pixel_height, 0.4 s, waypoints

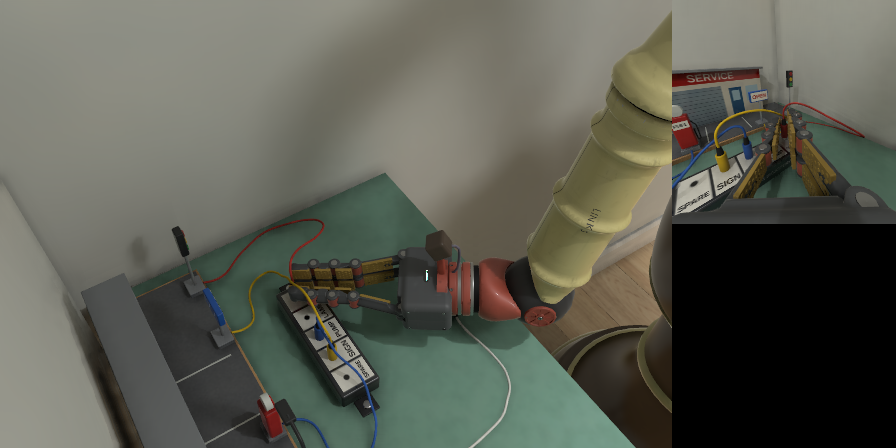R -58 674 469, -99 10 12, 11 -1 99, 11. Camera 734, -2 76 64, 100 3 0

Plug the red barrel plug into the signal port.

R306291046500500499489
